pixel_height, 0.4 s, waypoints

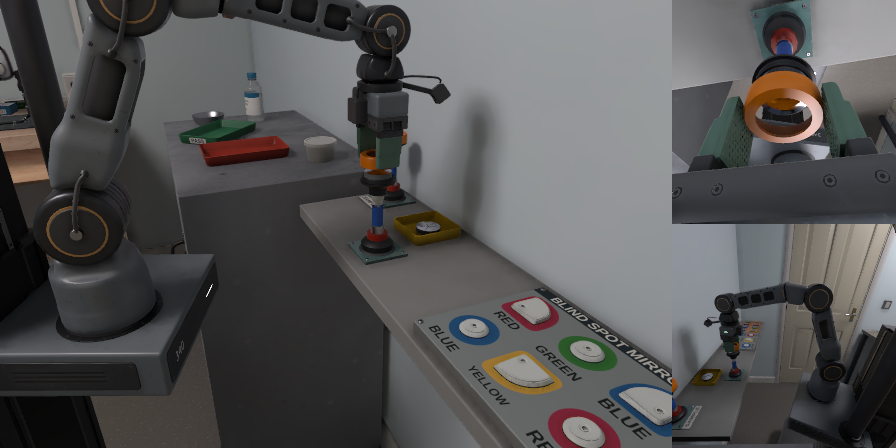R 64 218 752, -1 100 0, 36 0 -93, 59. Base. Camera 394, -1 41 91, 100 2 0

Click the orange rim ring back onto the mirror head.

R377163160500500500490
